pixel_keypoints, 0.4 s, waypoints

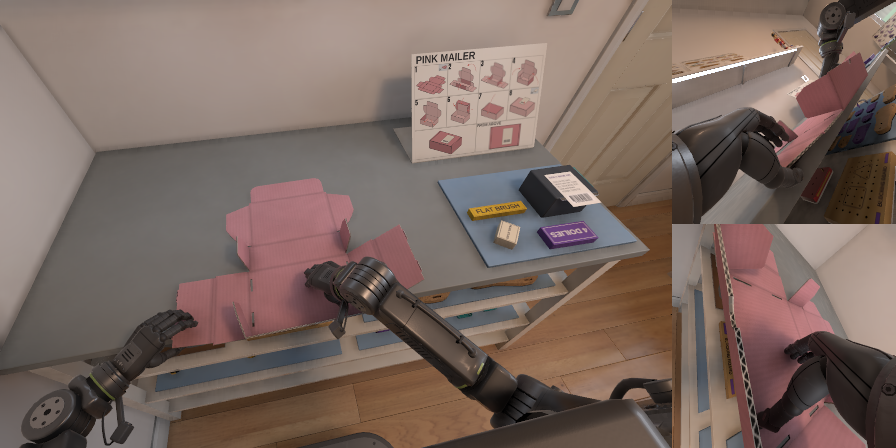R -21 153 665, 7 54 84, -79 -48 38, 81, tips 13 -9 102, 17 89 104, 3 90 105, -11 90 102, -23 88 86. L -293 217 604, 42 0 91, -41 89 19, 40, tips 13 -13 104, 17 -66 105, 3 -66 105, -10 -66 102, -23 -68 92. Base. Head -11 50. Camera 622, 0 -64 -77

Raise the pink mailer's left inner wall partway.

R483573513507625511474589509t500502501i500500500m501498501r500500500l500500500 L278660393344653410356617413t500500500i500500500m500500500l500500500 B500500500
